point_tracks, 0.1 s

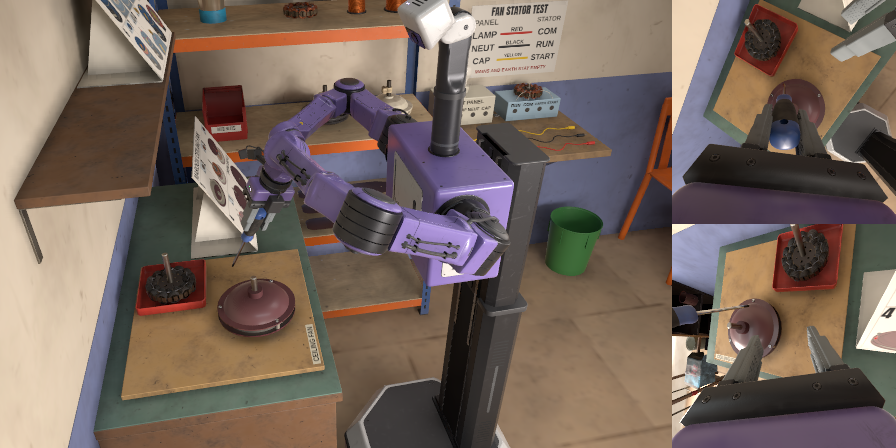R -207 -25 1479, -39 92 4, -43 -23 87, 63. L -184 -2 1304, -41 68 61, 82 -2 57, 33. Base. Camera 988, -1 -84 -55
0: (272.5, 170.2, 1.474)
1: (259.5, 216.8, 1.443)
2: (249.5, 209.9, 1.516)
10: (271.6, 183.7, 1.231)
11: (264.1, 221.8, 1.319)
12: (242.9, 222.3, 1.289)
base: (0.000, 0.000, 0.000)

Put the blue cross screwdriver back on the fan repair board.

0: (266.2, 159.9, 1.429)
1: (252.0, 207.7, 1.399)
2: (250.8, 203.7, 1.480)
10: (277.2, 193.2, 1.213)
11: (254.3, 226.6, 1.290)
12: (246.8, 226.5, 1.277)
base: (0.000, 0.000, -0.001)
